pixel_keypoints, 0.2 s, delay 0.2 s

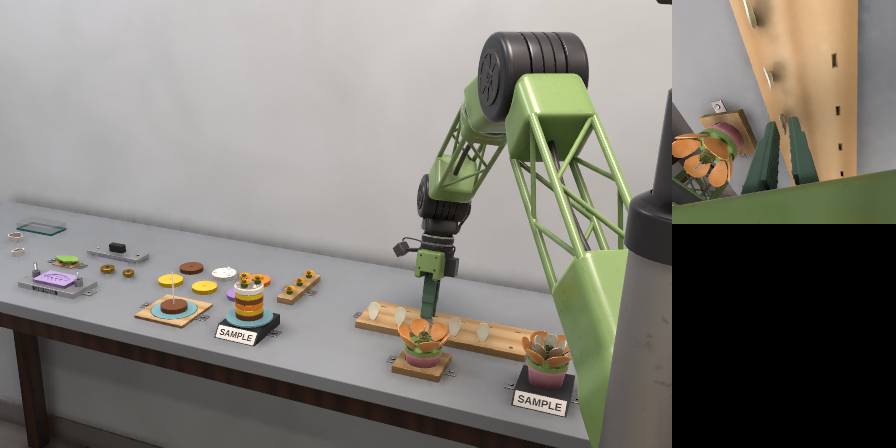R 181 188 1503, -12 99 9, 37 -4 93, 14. Base. Camera 695, 2 -95 -32

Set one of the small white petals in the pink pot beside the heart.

R597552500588642505591640496 B500500500
